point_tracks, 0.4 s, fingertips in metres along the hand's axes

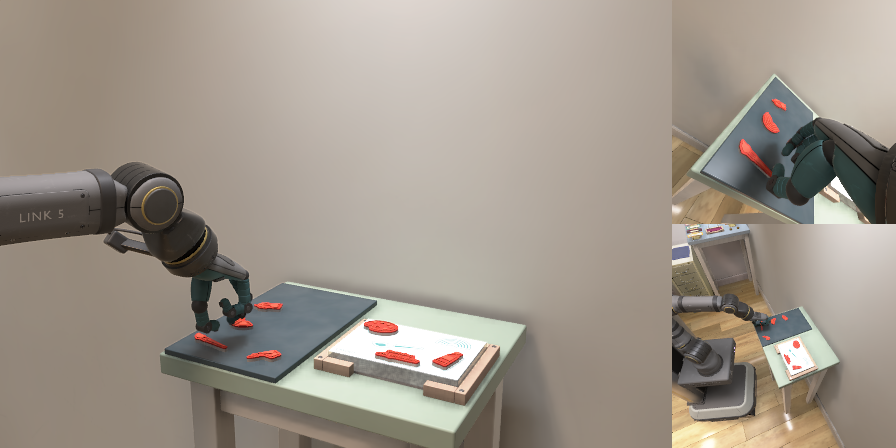R -137 129 852, 1 96 26, 65 -21 73, 6, tips 14 26 90, 15 53 91, 5 36 62. Base. Camera 378, -1 -97 -26
0: (217.9, 234.4, 0.821)
1: (215.3, 331.6, 0.843)
2: (231.5, 324.8, 0.862)
3 thumb: (0.014, 0.026, 0.090)
4 index: (0.015, 0.053, 0.091)
5 middle: (0.005, 0.036, 0.062)
base: (0.000, 0.000, 0.000)

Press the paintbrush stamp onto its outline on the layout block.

0: (213.3, 238.2, 0.824)
1: (210.7, 334.9, 0.846)
2: (226.8, 328.1, 0.865)
4 index: (0.014, 0.052, 0.091)
